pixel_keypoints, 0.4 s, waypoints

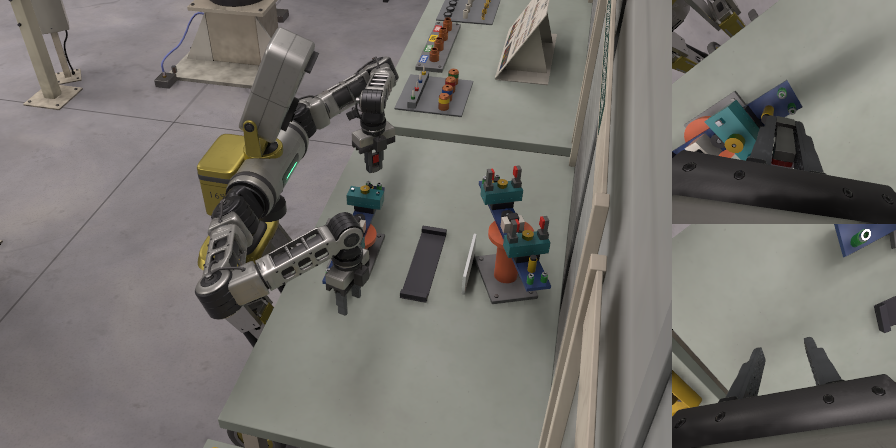R 31 173 1632, 5 76 64, 51 -57 64, 50. L 107 -161 2023, 5 76 65, 88 -34 33, 21. Base. Camera 2206, -5 -76 -64

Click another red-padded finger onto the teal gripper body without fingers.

R510555500505628500520598500 L518371480521423480519429480
